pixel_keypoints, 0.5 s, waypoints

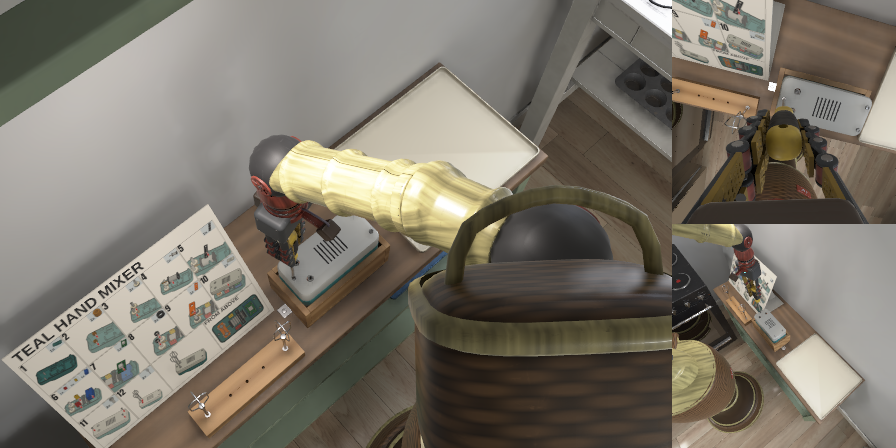R -77 35 1235, -1 40 91, 53 -77 35, 31. Base. Camera 1439, -1 -41 -91

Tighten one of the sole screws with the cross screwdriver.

R449489499441534506464529493 B500500500
